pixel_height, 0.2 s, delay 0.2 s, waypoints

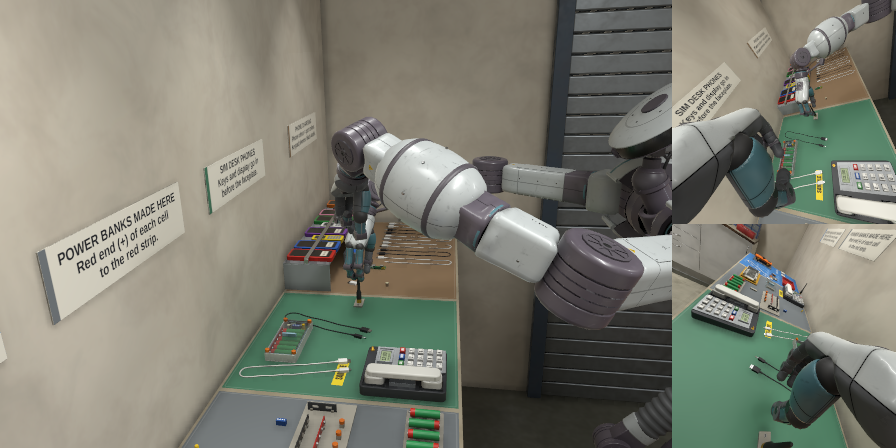R 51 632 1470, 0 100 0, -52 0 -86, 35, tips 22 30 153, 33 85 155, 9 85 155. L 21 390 1101, 0 100 0, 31 0 -95, 10, tips 24 -37 133, 26 -80 136, 9 -55 93. Base. Camera 773, -1 31 95, 100 4 0

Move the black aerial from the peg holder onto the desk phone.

R356262141500507500498t500502499i500499500m500500500 L353235383t500500500i500500500m500500500 B500500500
